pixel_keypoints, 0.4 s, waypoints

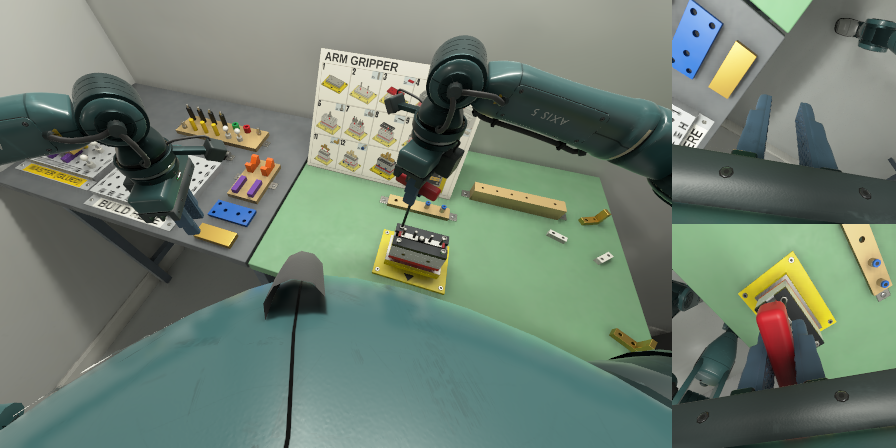R 140 -55 479, 0 57 82, 66 -62 43, 17. L -249 -6 466, 0 57 82, 11 81 -57, 24. Base. Head -6 55. Camera 560, 0 -58 -82

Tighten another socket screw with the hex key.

R595374511570455526581457491 L320418501 B500500500 E500500
